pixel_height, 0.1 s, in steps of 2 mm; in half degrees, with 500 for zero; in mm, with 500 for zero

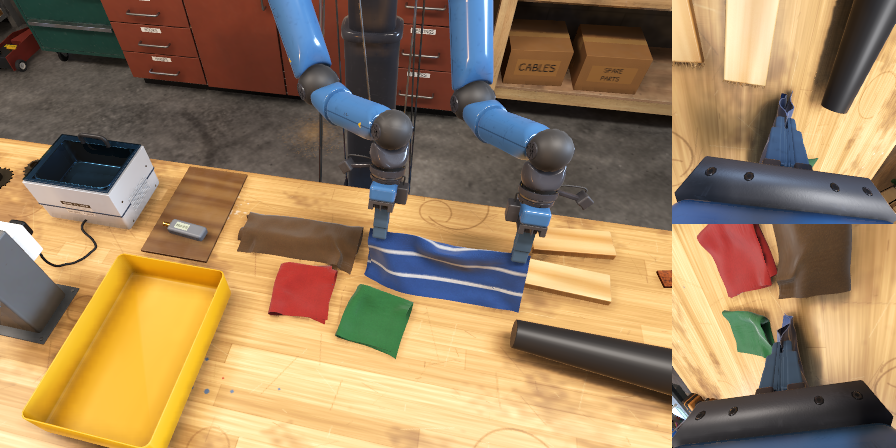R 60 801 618, -9 93 -36, 23 37 90, 2. L 334 800 548, -9 93 -35, -23 -36 -90, 2. Camera 1799, -3 78 62, 100 4 0

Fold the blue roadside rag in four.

R381228494497500501498 L517251494498500501498
